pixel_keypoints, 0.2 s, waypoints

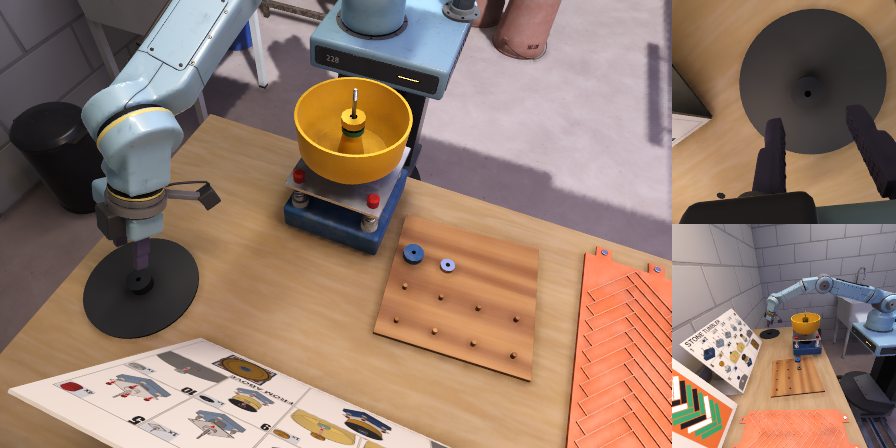R -265 45 593, -24 78 58, -71 -54 45, 45. Base. Camera 605, 3 -58 -82

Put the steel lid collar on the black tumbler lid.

R309465551325590546292551534 B500500500
